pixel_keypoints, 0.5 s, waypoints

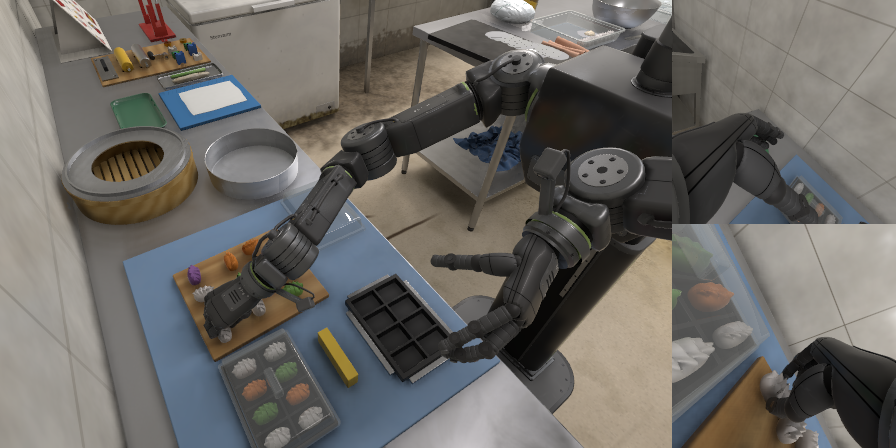R -197 183 691, -36 55 76, -72 35 -59, 11, tips 13 23 105, 13 56 106, 5 36 63, -8 33 55, -18 32 50. L 115 82 416, -87 25 42, 5 -81 59, 81, tips 13 10 103, 18 -89 104, 3 -90 105, -11 -90 102, -24 -88 86. Camera 671, 0 -70 -72

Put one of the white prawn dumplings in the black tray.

R400582446394625449383634457t500506499i500494499m500500497r500500497l500501497 L733580500
